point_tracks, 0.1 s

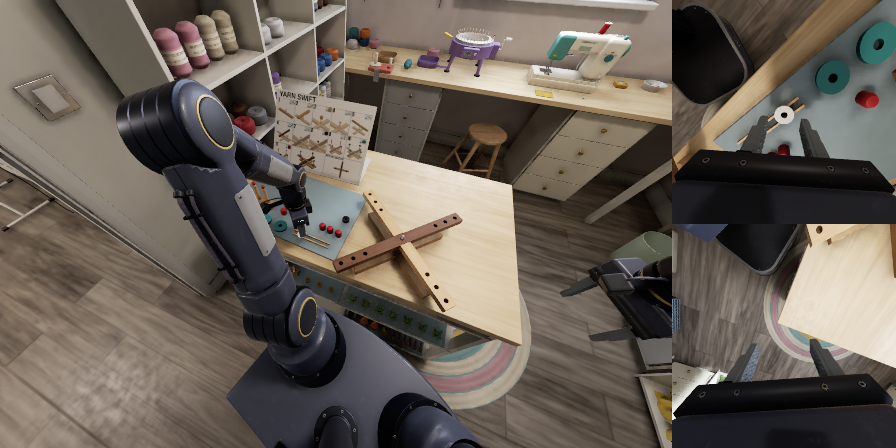R 470 169 423, 0 59 81, -7 -81 59, 70. L -119 12 752, 0 59 81, -35 -75 56, 44. Base. Head 37 54. Camera 673, 0 -59 -81
0: (657.8, 290.4, 0.326)
1: (602.1, 338.7, 0.397)
2: (567.6, 289.1, 0.449)
10: (294.3, 202.8, 0.656)
11: (297.1, 219.5, 0.770)
12: (302.1, 234.0, 0.735)
base: (0.000, 0.000, 0.000)
head: (0.651, 0.936)

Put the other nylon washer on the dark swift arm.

10: (295.3, 206.3, 0.670)
11: (297.9, 222.2, 0.784)
12: (302.8, 236.5, 0.748)
